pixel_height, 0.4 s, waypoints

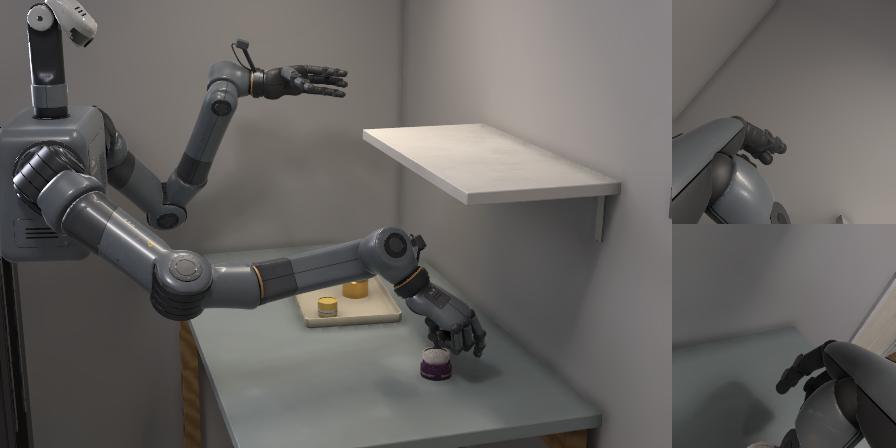R 213 691 1596, 17 95 28, 80 3 -60, 37, tips 17 10 124, 27 83 125, 6 44 74, -13 40 66. L -21 301 2105, 82 11 -56, -57 5 -82, 96, tips 17 13 122, 29 -106 124, 6 -107 125, -18 -107 121. Camera 754, 0 28 96, 100 0 0

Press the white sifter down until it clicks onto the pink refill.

R456357043496500501501t500500500i500500500r500500500 L324082454500500500500
